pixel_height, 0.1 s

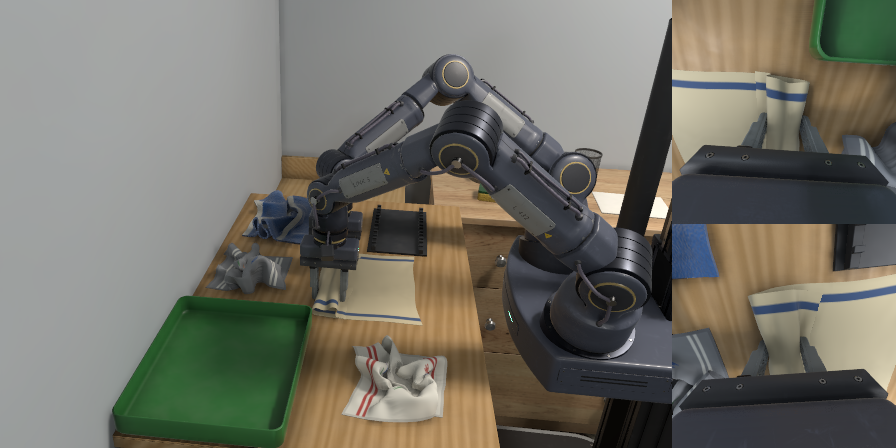R 13 690 1161, 0 100 0, 99 0 -13, 44. L 1 690 1039, 0 100 0, -99 0 13, 46. Base. Camera 706, 1 46 89, 100 -2 0

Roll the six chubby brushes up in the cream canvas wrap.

R334262016 L327292017 B500500500
